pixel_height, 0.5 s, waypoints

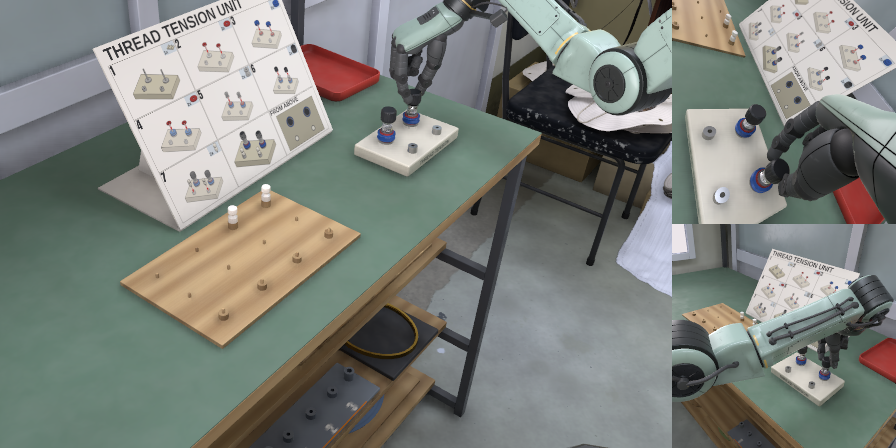R 183 626 1290, 0 100 0, -99 0 -13, 2, tips 4 41 149, 36 70 150, 8 54 84, -13 50 74. Camera 721, 3 59 81, 100 -6 0

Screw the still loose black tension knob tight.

R413090095500500500498t516502498i488498497m500500500r500500500
